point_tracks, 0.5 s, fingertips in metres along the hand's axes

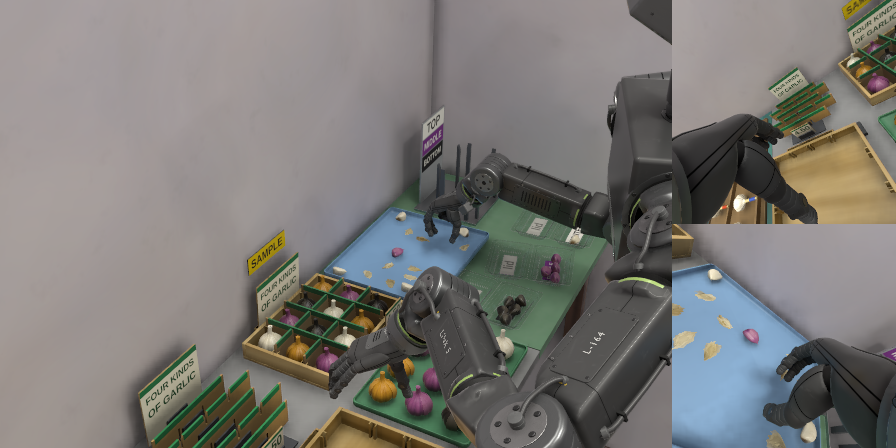R 229 23 1859, 1 85 53, -77 -34 55, 36, tips 13 15 104, 20 64 105, 5 63 105, -8 34 55, -18 33 50. L 52 233 1230, 3 86 52, 98 9 -20, 81, tips 13 10 103, 18 -89 104, 3 -90 105, -11 -90 102, -24 -88 86. Base. Camera 1033, -3 -86 -52
0: (444.9, 185.1, 1.795)
1: (452.6, 238.2, 1.843)
2: (430.9, 229.2, 1.874)
3 thumb: (0.013, 0.015, 0.104)
4 index: (0.020, 0.064, 0.105)
5 middle: (0.005, 0.063, 0.105)
6 ring: (-0.008, 0.034, 0.055)
7 little: (-0.018, 0.033, 0.050)
10: (370.9, 319.1, 1.168)
11: (406.6, 391.0, 1.220)
12: (337.0, 382.1, 1.240)
13 thumb: (0.013, 0.010, 0.103)
14 index: (0.018, -0.089, 0.104)
15 middle: (0.003, -0.090, 0.105)
16 ring: (-0.011, -0.090, 0.102)
17 little: (-0.024, -0.088, 0.086)
base: (0.000, 0.000, 0.000)

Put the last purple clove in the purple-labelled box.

0: (405.1, 188.9, 1.788)
1: (412.9, 242.2, 1.837)
2: (392.6, 232.4, 1.869)
6 ring: (-0.008, 0.033, 0.055)
7 little: (-0.018, 0.033, 0.049)
10: (370.9, 319.4, 1.168)
11: (406.5, 391.3, 1.220)
12: (336.9, 382.4, 1.240)
